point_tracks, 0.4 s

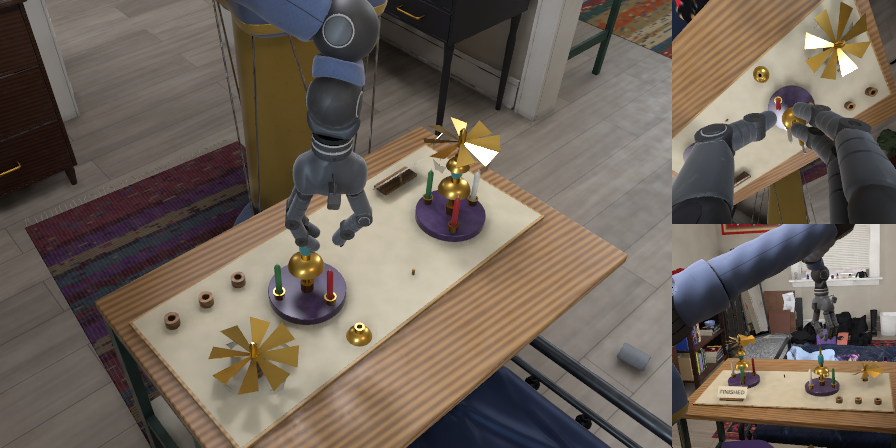R -16 19 1098, -5 72 69, -100 -3 -4, 19, tips 0 -21 175, 15 21 177, -15 20 177. Base. Camera 1800, 0 -72 -69
0: (328.9, 178.3, 1.015)
1: (337.3, 234.6, 1.099)
2: (313.6, 233.9, 1.097)
3: (0.000, -0.021, 0.175)
4: (0.015, 0.021, 0.177)
5: (-0.015, 0.020, 0.177)
base: (0.000, 0.000, 0.000)

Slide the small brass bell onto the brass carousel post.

0: (351.2, 226.6, 1.053)
1: (359.1, 276.1, 1.139)
2: (334.7, 281.8, 1.127)
3: (0.000, -0.025, 0.176)
4: (0.015, 0.023, 0.178)
5: (-0.015, 0.023, 0.178)
